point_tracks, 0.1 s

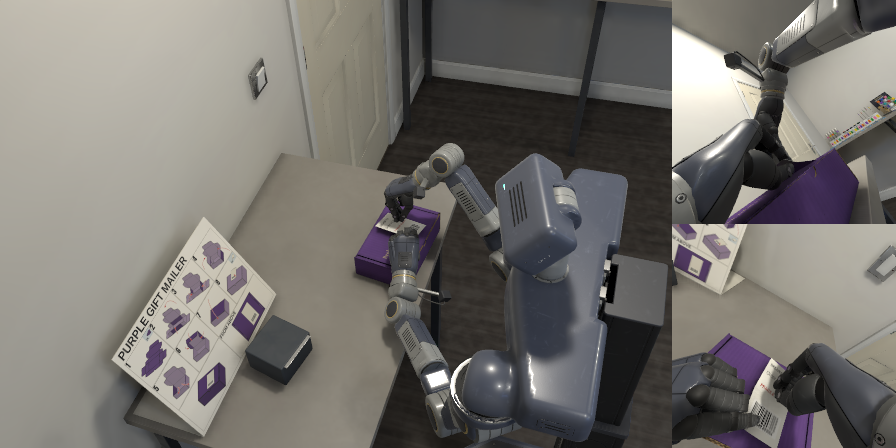R 164 -19 1885, 3 76 65, -89 -27 36, 0, tips 14 39 124, 21 49 125, 4 49 125, -13 51 122, -27 53 109. L 200 27 1868, 14 -42 90, 5 91 42, 0, tips 15 -40 124, 17 -51 125, 6 -45 62, -10 -43 56, -22 -42 51. Base. Camera 2377, -9 -67 -74
0: (398.6, 179.5, 1.807)
1: (400.8, 216.9, 1.881)
2: (393.8, 214.9, 1.889)
3: (0.014, 0.039, 0.124)
4: (0.021, 0.049, 0.125)
5: (0.004, 0.049, 0.125)
6: (-0.013, 0.051, 0.122)
7: (-0.027, 0.053, 0.109)
10: (409.2, 254.2, 1.760)
11: (411.4, 236.6, 1.872)
12: (411.3, 229.7, 1.864)
13: (0.015, -0.040, 0.124)
14: (0.017, -0.051, 0.125)
15: (0.006, -0.045, 0.062)
16: (-0.010, -0.043, 0.056)
17: (-0.022, -0.042, 0.051)
base: (0.000, 0.000, 0.000)

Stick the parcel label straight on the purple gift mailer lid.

0: (398.6, 183.6, 1.819)
1: (400.8, 220.6, 1.893)
2: (393.9, 218.6, 1.900)
3: (0.014, 0.042, 0.123)
4: (0.022, 0.049, 0.125)
6: (-0.013, 0.052, 0.122)
10: (409.2, 254.2, 1.760)
11: (411.3, 236.6, 1.872)
12: (411.3, 229.7, 1.864)
13: (0.018, -0.049, 0.121)
14: (0.019, -0.042, 0.122)
16: (-0.011, -0.042, 0.056)
